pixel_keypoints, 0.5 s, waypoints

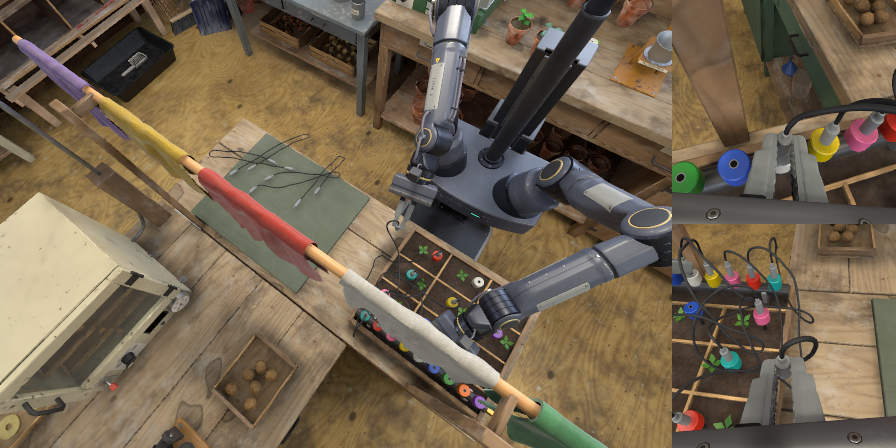R 168 -2 834, -30 89 35, -90 -38 21, 11. L 225 330 796, -61 64 47, -55 -77 34, 11. Base. Camera 1018, -5 -38 -92

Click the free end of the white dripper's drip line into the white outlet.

R579433500565498501558495499 L623660523583687520588698525 B500500500
